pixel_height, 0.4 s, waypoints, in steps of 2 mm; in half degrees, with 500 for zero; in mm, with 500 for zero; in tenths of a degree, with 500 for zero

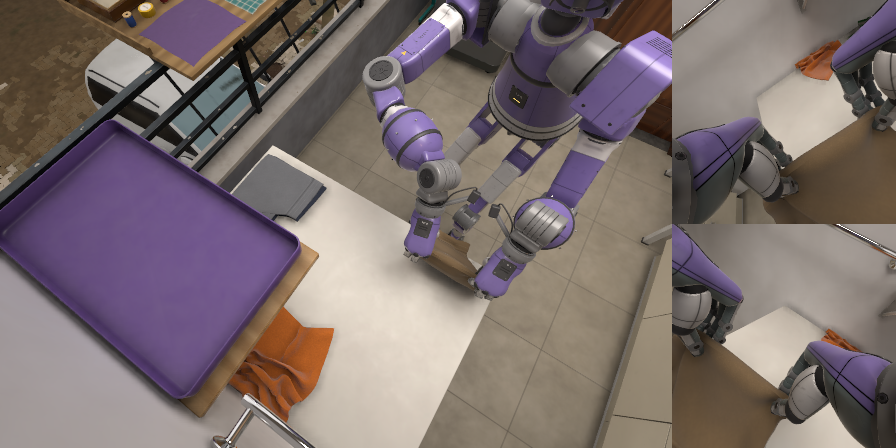R 207 820 280, 15 99 -1, -41 5 -91, 3, tips 17 31 125, 19 49 125, 4 49 125, -13 47 122. L 327 820 206, 2 100 7, 54 -7 84, 6, tips 17 -27 125, 25 -48 125, 4 -49 126, -13 -47 122. Base. Camera 1739, -1 92 40, 100 1 0

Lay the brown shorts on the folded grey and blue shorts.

R424248466498500500497t501526491i500487494m501493496r500500500 L478278466498500501494t501472491i494513494m501508496r500500500
